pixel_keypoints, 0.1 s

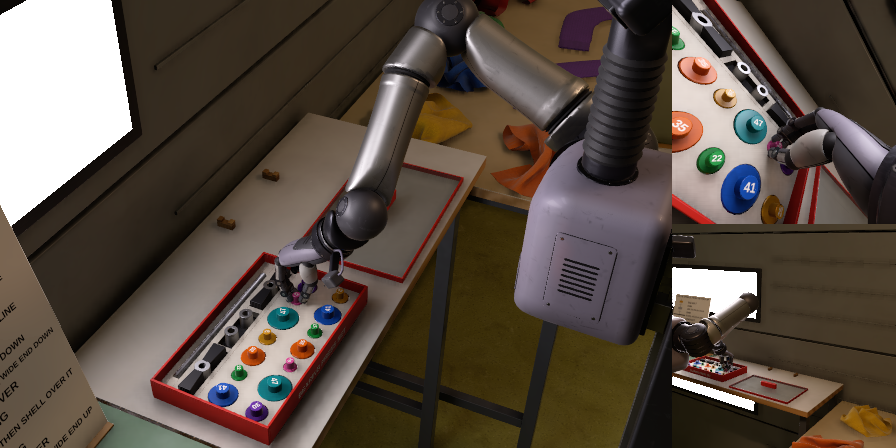R -57 107 1299, 0 79 61, -90 -27 35, 5, tips 13 31 105, 20 50 105, 5 48 106, -8 36 48. Base. Camera 914, 0 -79 -61

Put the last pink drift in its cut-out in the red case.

R459512500466608501455601500t500503499i500498499m500498499r500499500 B500500500
